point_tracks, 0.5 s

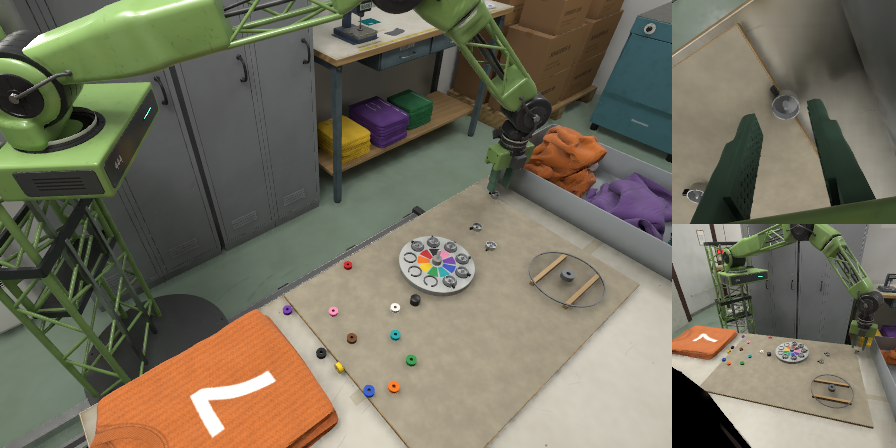R 452 -100 1125, 0 73 68, 92 -26 28, 38. Base. Camera 741, -1 -73 -68
0: (509.2, 150.6, 1.043)
1: (488.1, 189.6, 1.117)
2: (504.8, 184.7, 1.133)
base: (0.000, 0.000, 0.000)

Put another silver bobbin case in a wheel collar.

0: (508.5, 153.4, 1.049)
1: (487.8, 192.1, 1.123)
2: (504.2, 187.0, 1.139)
